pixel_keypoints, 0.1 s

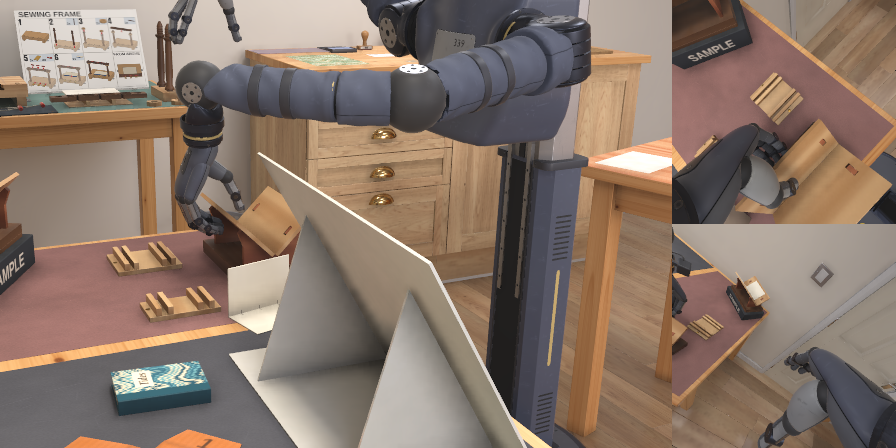R -245 -358 1712, -2 95 30, -89 12 -45, 96, tips 15 -12 123, 21 106 124, 4 106 125, -13 107 122, -28 104 102. L -175 -18 1432, 56 65 51, 79 -61 -8, 29, tips 16 -25 124, 21 -69 126, 4 -69 125, -12 -69 122, -27 -71 109. Base. Camera 510, 2 -95 -30

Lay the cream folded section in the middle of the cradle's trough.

L336395494395460495375485495t500499500i500500500m500501500r499501500l500501500 B500500500
